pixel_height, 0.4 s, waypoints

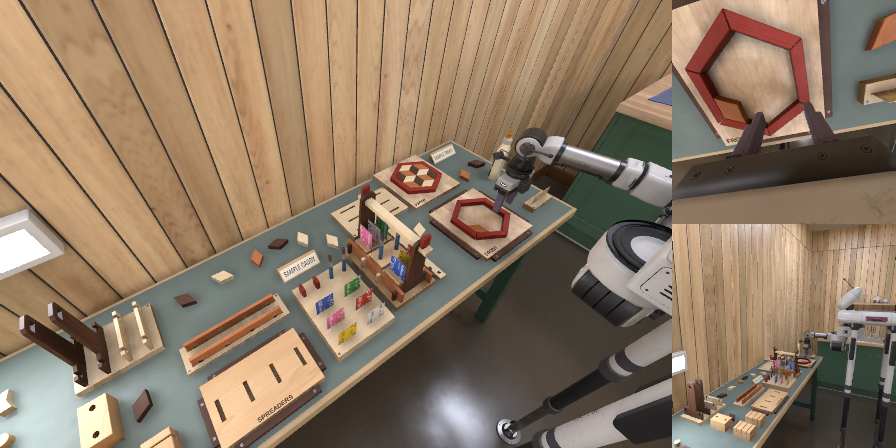R 509 719 761, 0 100 0, 82 0 57, 54. Base. Camera 809, -3 72 69, 100 4 0

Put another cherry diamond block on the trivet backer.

R502203090500500500500 B501489500
